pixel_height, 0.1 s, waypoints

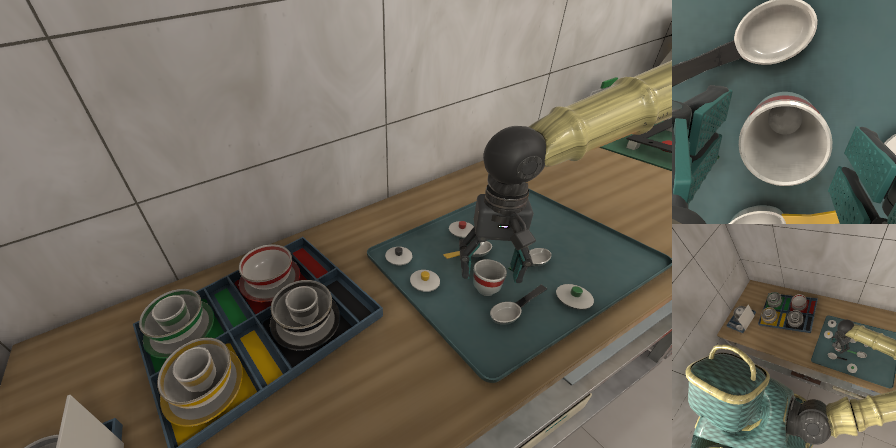R 242 492 484, 0 100 0, -97 0 23, 78. Base. Camera 559, -6 59 80, 99 11 0

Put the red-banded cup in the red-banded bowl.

R490266067500500500460 B500500500
